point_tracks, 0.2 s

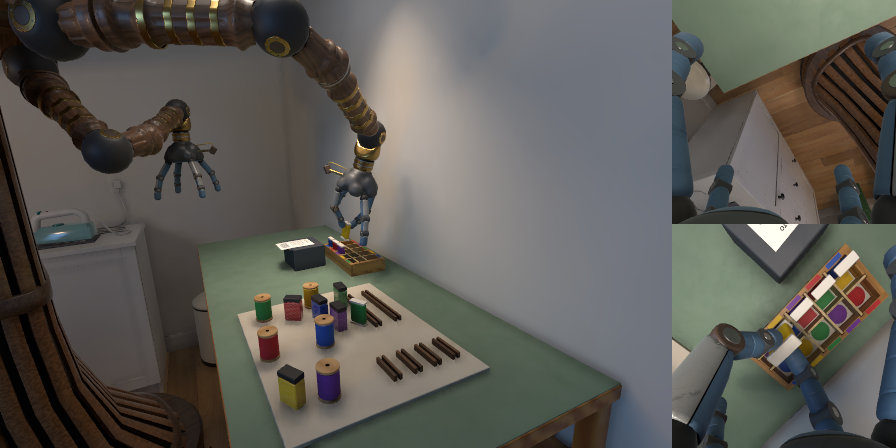R 37 -3 1099, -23 89 39, 91 5 40, 10, tips 0 -16 179, 124 0 173, 0 14 179, -123 0 173. L -541 -121 1284, 5 97 24, 70 13 -70, 195, tips 0 110 179, 110 0 179, 0 -110 179, -110 0 179. Base. Camera 409, -5 -97 -24
0: (356.3, 186.7, 1.051)
1: (342.4, 221.8, 1.093)
2: (350.9, 222.3, 1.105)
3: (0.000, -0.016, 0.179)
4: (0.124, 0.000, 0.173)
5: (0.000, 0.014, 0.179)
6: (-0.123, 0.000, 0.173)
10: (183.4, 157.3, 1.256)
11: (200.9, 192.4, 1.209)
12: (177.2, 188.4, 1.360)
13: (0.000, 0.110, 0.179)
14: (0.110, 0.000, 0.179)
15: (0.000, -0.110, 0.179)
16: (-0.110, 0.000, 0.179)
base: (0.000, 0.000, 0.000)

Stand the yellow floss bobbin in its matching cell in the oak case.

0: (356.8, 192.4, 1.059)
1: (344.7, 227.2, 1.103)
2: (350.3, 227.5, 1.111)
3: (0.000, -0.011, 0.176)
5: (0.000, 0.007, 0.175)
